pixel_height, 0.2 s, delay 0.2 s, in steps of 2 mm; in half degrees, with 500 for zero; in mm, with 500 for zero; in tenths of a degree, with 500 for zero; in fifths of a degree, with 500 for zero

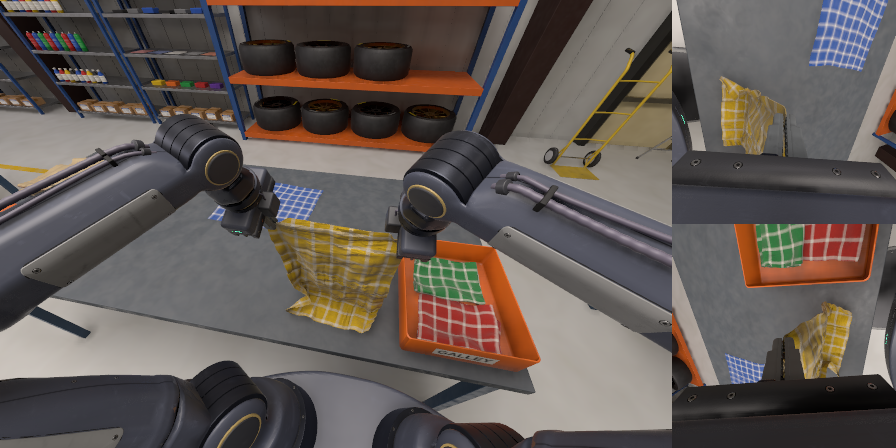R 131 329 285, 8 91 41, -16 42 -89, 2. L -137 328 333, 8 91 41, 16 -42 89, 3. Base. Head 10 45. Camera 1469, 0 71 71, 100 0 0

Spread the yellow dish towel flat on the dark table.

R398237551500500500498 L279222551500500500497 B500500500 E500500
